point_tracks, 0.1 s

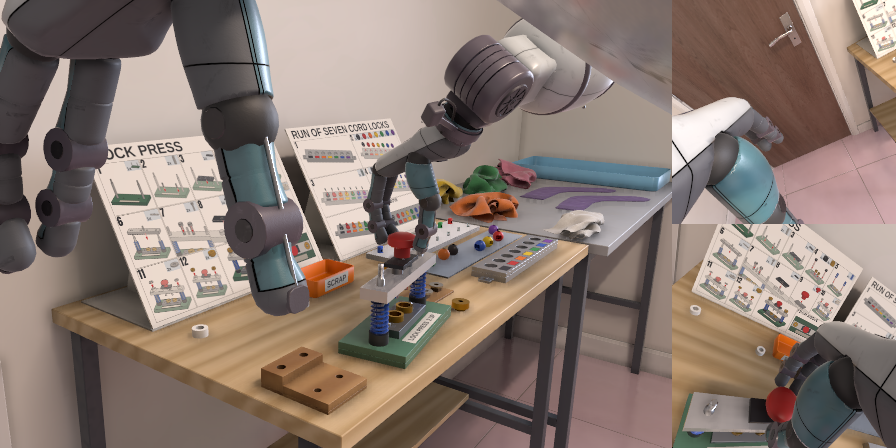R 98 16 892, 0 97 25, -64 -20 74, 45, tips 21 25 153, 34 90 155, 8 91 155. L -87 11 280, -1 97 24, 88 13 -45, 119, tips 22 14 152, 30 -130 154, 6 -130 154. Base. Camera 387, 2 -97 -24
0: (404.9, 151.3, 0.861)
1: (418.9, 238.6, 0.867)
2: (386.6, 229.2, 0.916)
3: (0.021, 0.025, 0.153)
4: (0.034, 0.090, 0.155)
5: (0.008, 0.091, 0.155)
10: (126.1, -34.5, 0.251)
11: (271.4, 272.4, 0.249)
12: (42.4, 227.5, 0.312)
13: (0.022, 0.014, 0.152)
14: (0.030, -0.130, 0.154)
15: (0.006, -0.130, 0.154)
base: (0.000, 0.000, 0.000)

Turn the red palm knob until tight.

0: (406.2, 151.3, 0.863)
1: (423.9, 236.6, 0.879)
2: (381.1, 230.9, 0.905)
4: (0.034, 0.091, 0.155)
10: (125.1, -33.7, 0.251)
11: (270.6, 273.4, 0.249)
12: (41.4, 228.6, 0.311)
